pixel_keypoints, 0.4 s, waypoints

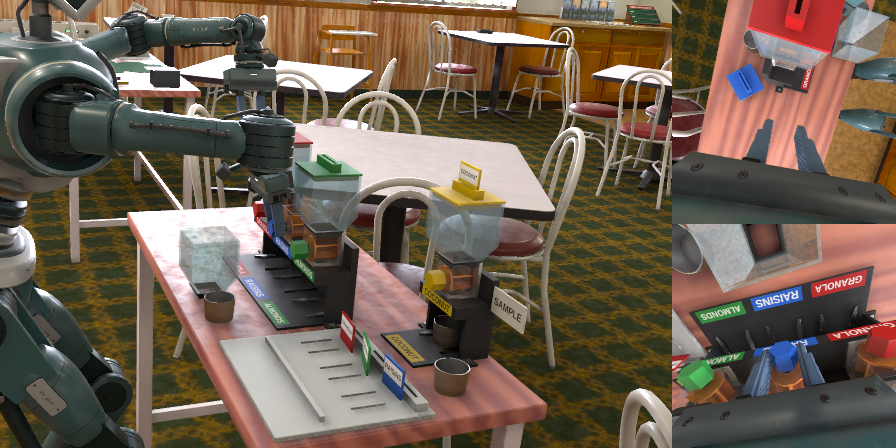R -119 6 1648, 12 91 39, -39 -32 87, 34. L -188 -224 1850, 3 100 9, -90 6 -43, 31. Base. Camera 667, 8 -95 -31

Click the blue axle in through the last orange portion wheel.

R431419500445511496435495504 L413268499405350500426348500 B500500500
